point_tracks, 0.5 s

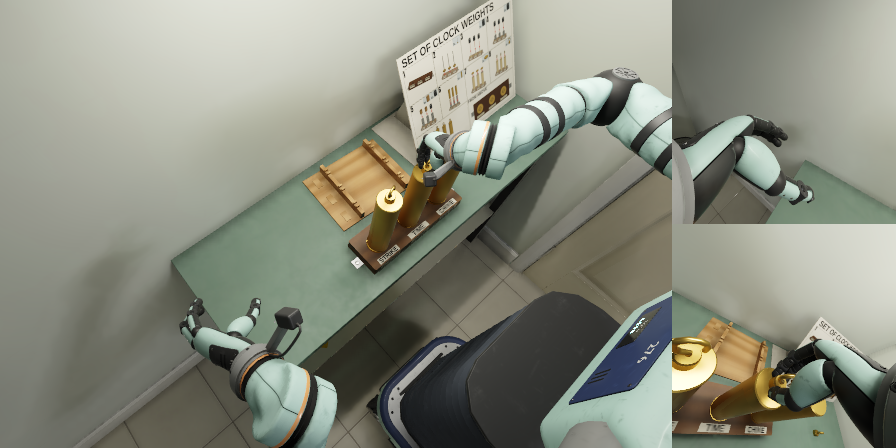R 178 -108 757, -2 45 89, -24 -87 43, 12, tips 12 28 104, 21 50 105, 5 54 105. L -154 116 549, -8 -39 92, 100 -7 6, 66, tips 13 0 105, 20 -79 106, 5 -79 105. Base. Camera 866, 2 -46 -89
0: (443.6, 125.5, 0.650)
1: (429.5, 173.9, 0.750)
2: (424.0, 160.8, 0.764)
3: (0.012, 0.028, 0.104)
4: (0.021, 0.050, 0.105)
5: (0.005, 0.054, 0.105)
10: (207.3, 367.8, 0.439)
11: (256.8, 303.2, 0.552)
12: (194.7, 308.1, 0.546)
13: (0.013, 0.000, 0.105)
14: (0.020, -0.079, 0.106)
15: (0.005, -0.079, 0.105)
base: (0.000, 0.000, 0.000)

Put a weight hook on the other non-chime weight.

0: (443.6, 125.5, 0.650)
1: (430.6, 176.1, 0.747)
2: (423.7, 158.8, 0.766)
3: (0.012, 0.022, 0.104)
4: (0.021, 0.056, 0.105)
5: (0.006, 0.060, 0.105)
10: (207.7, 368.0, 0.438)
11: (257.1, 303.3, 0.551)
12: (195.1, 308.1, 0.546)
13: (0.012, 0.000, 0.105)
